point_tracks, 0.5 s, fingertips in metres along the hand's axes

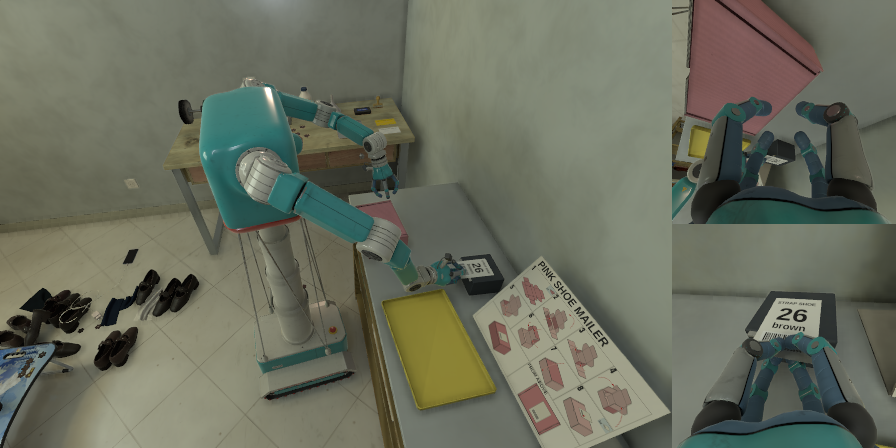R 432 162 1189, 90 -6 43, 7 100 0, 0, tips 0 -6 123, 10 0 123, 0 6 123, -8 0 123. L 207 -125 1386, 29 84 46, 3 -49 87, 39, tips 0 26 123, 27 0 123, 0 -26 123, -27 0 123. Base. Camera 1842, -6 -74 -67
0: (432.3, 273.8, 1.138)
1: (459.0, 266.7, 1.189)
2: (459.4, 272.4, 1.189)
3 thumb: (0.000, -0.006, 0.123)
4 index: (0.010, 0.000, 0.123)
5 middle: (0.000, 0.006, 0.123)
6 ring: (-0.008, 0.000, 0.123)
10: (379.4, 164.9, 1.330)
11: (385.5, 189.2, 1.411)
12: (386.9, 195.2, 1.360)
13 thumb: (0.000, 0.026, 0.123)
14 index: (0.027, 0.000, 0.123)
15 middle: (0.000, -0.026, 0.123)
16 ring: (-0.027, 0.000, 0.123)
base: (0.000, 0.000, 0.000)

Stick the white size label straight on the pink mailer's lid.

0: (431.9, 270.2, 1.126)
1: (458.8, 263.3, 1.177)
2: (459.2, 269.2, 1.177)
3 thumb: (0.000, 0.004, 0.117)
4 index: (-0.007, 0.000, 0.113)
5 middle: (0.000, -0.011, 0.112)
6 ring: (0.008, 0.000, 0.113)
10: (379.5, 165.0, 1.330)
11: (385.5, 189.2, 1.412)
12: (387.0, 195.2, 1.360)
16 ring: (-0.027, 0.000, 0.124)
